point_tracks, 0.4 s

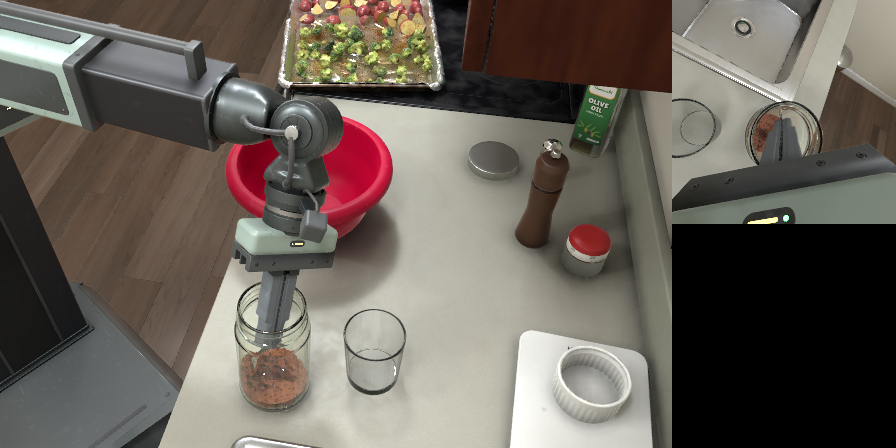R -81 134 836, -19 93 31, -83 1 -56, 1. Camera 821, 0 -69 -72
0: (284.9, 242.3, 0.799)
1: (275.5, 333.2, 0.842)
2: (259.9, 334.9, 0.830)

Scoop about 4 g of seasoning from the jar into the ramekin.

0: (285.1, 242.3, 0.798)
1: (275.3, 333.2, 0.841)
2: (260.6, 334.8, 0.830)
